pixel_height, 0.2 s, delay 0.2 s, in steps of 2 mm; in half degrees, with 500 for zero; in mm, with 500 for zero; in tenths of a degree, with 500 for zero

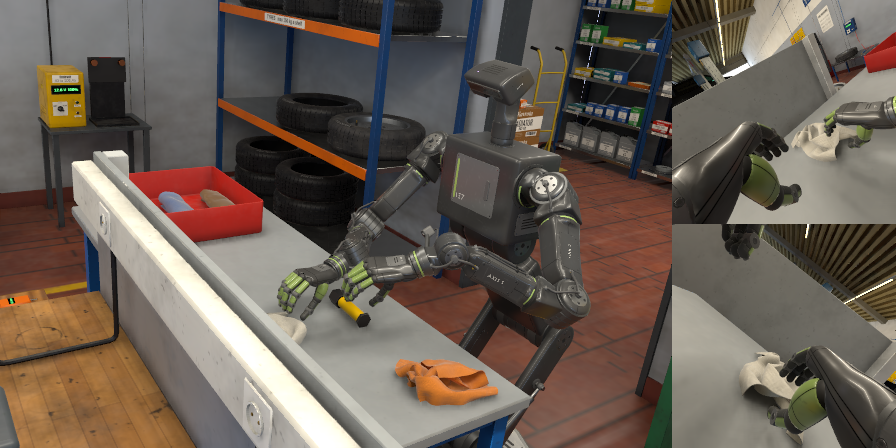R -33 772 1419, -43 80 -41, -58 -60 -55, 45, tips 15 17 124, 20 77 125, 4 77 125, -13 78 122, -28 79 109. L 108 661 1307, -42 90 12, 90 40 15, 50, tips 15 -14 125, 21 -79 125, 4 -80 125, -12 -80 121, -28 -82 110. Base. Camera 1670, 3 36 93, 100 -8 0

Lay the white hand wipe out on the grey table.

R288317444498499502501t500499500i500500500m500500500r500500500l500500500 L361297502500504502499t500500500i500499500m500500500r500500500l500499500 B500500500
